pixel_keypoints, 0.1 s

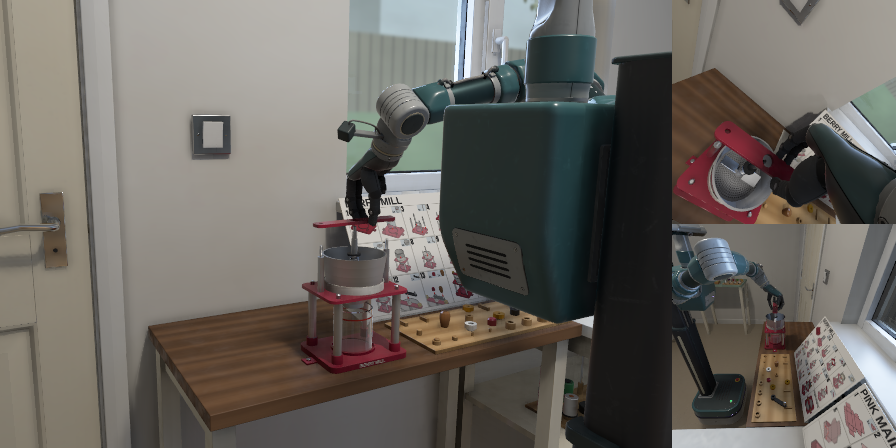R 57 -14 1085, 6 98 21, -50 -16 85, 24, tips 15 27 124, 24 66 125, 6 66 126, -10 43 56, -22 42 51. Base. Camera 445, 2 -98 -18

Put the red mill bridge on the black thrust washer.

R527399501533494507525490496t502524492i498488496m500488496r500500500l500500500 B500500500
